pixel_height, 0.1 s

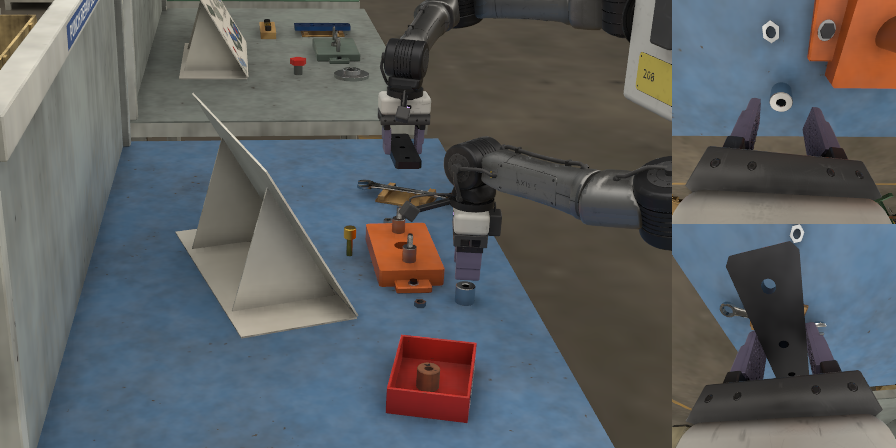R 143 661 1941, 0 100 0, -100 0 -9, 50. L 227 720 1532, 0 100 0, 8 0 100, 54. Base. Camera 787, 1 39 92, 100 -2 0

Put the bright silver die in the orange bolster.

R401143129500500500490 L465269056500500500500 B500500500
